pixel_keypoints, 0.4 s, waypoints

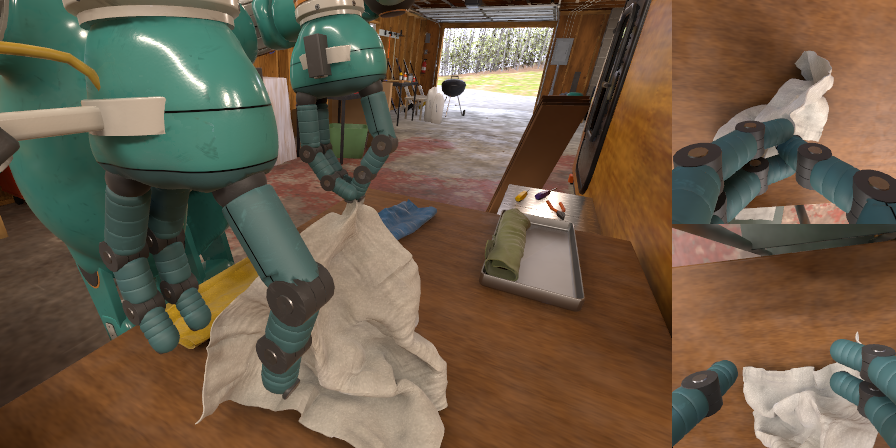R -60 60 192, 5 93 37, -84 -16 52, 60, tips 0 -39 146, 12 37 147, -12 38 147. L 16 -38 358, 14 94 30, 89 1 -45, 0, tips 0 5 145, 12 -2 146, -12 2 144. Base. Camera 1138, 3 -91 -41

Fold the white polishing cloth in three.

R341314500446710493339633505t500500500i500500500m500500500 L494296630516465623497464625t500474482i500521487m500516490 B500500500
